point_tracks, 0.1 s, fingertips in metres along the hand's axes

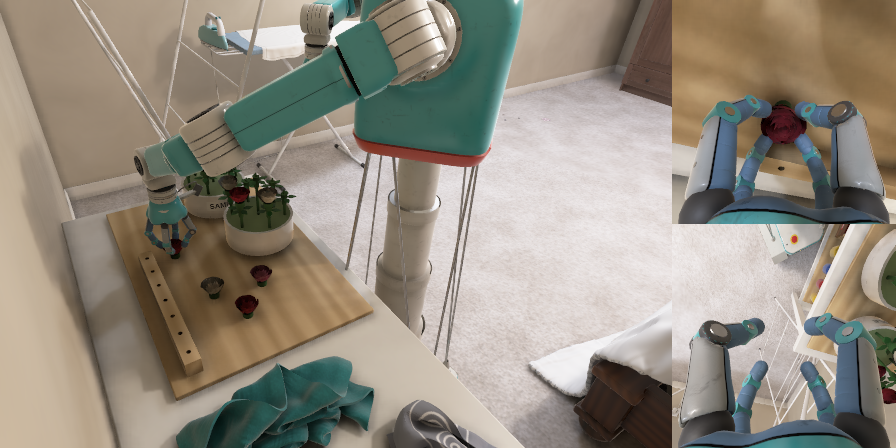R -54 -314 1227, -4 82 58, -99 3 -11, 54, tips 0 -33 123, 34 0 123, 0 34 123, -33 0 123. L -377 45 1072, -4 82 58, 99 -3 11, 36, tips 0 23 122, 25 0 122, 0 -26 123, -24 0 122. Base. Camera 723, 4 -81 -58
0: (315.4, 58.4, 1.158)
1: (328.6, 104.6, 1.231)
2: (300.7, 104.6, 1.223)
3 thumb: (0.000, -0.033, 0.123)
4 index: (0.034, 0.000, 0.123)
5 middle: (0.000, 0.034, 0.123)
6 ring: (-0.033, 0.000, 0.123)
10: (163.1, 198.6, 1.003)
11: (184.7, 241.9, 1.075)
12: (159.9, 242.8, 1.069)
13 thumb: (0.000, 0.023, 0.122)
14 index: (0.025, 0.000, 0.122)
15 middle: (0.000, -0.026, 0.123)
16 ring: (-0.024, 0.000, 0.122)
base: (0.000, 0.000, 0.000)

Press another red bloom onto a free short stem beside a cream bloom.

0: (315.4, 58.3, 1.158)
1: (328.5, 104.5, 1.231)
2: (300.8, 104.5, 1.223)
3 thumb: (0.000, -0.033, 0.122)
6 ring: (-0.033, 0.000, 0.124)
10: (161.9, 191.6, 0.993)
11: (180.7, 235.8, 1.065)
12: (162.1, 236.5, 1.060)
13 thumb: (0.000, -0.001, 0.109)
14 index: (-0.006, 0.000, 0.104)
15 middle: (0.000, 0.008, 0.102)
16 ring: (0.008, 0.000, 0.103)
